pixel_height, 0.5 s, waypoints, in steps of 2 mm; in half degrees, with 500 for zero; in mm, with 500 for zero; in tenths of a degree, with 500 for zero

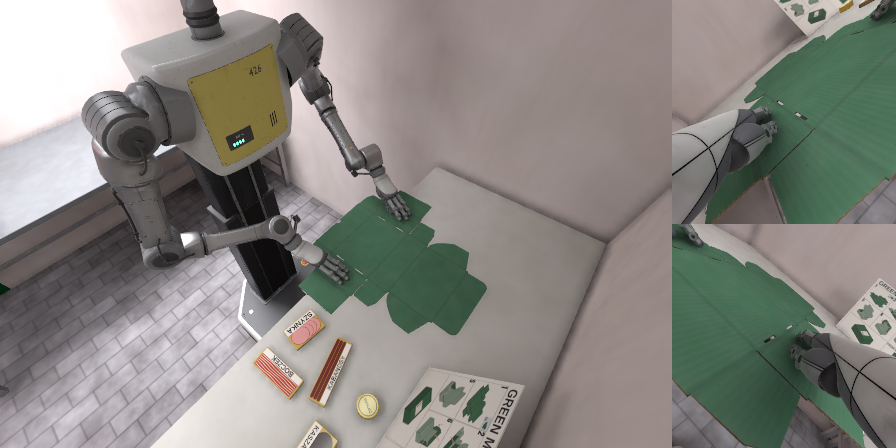R -97 949 577, 13 99 -5, 87 -14 -47, 36, tips 31 107 98, 29 154 106, 5 166 109, -19 155 107. L 161 948 854, 7 99 -11, -56 13 82, 37, tips 31 -107 98, 29 -155 105, 4 -165 110, -18 -155 107. Base. Camera 1723, -4 77 64, 100 5 0

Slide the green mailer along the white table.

R319270381502501507521t494474523i500501499m501487512r500500499 L383210382507501504518t494523521i500499499m505513512r500499499 B500500500
